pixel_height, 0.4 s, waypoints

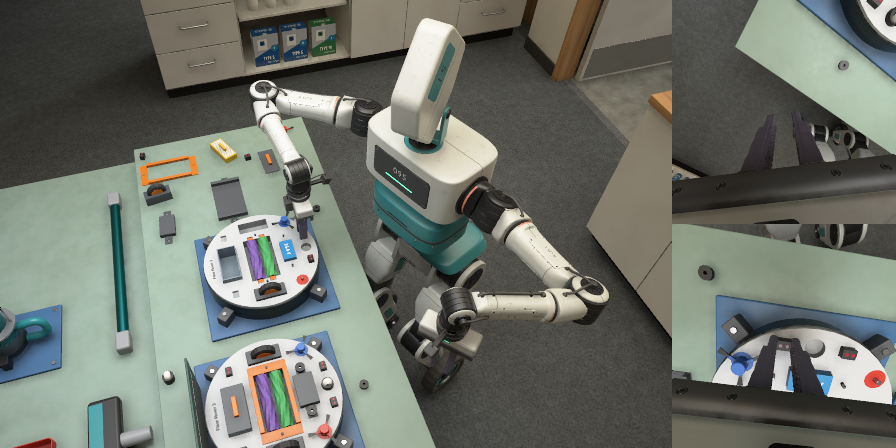R -114 1341 1091, 0 100 0, 29 0 -96, 21. L 237 1232 599, 0 100 0, -86 0 52, 25. Base. Camera 1440, -1 77 64, 100 1 0

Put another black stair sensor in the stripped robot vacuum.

R301231099500499499515 L440363208500501500500 B500500500
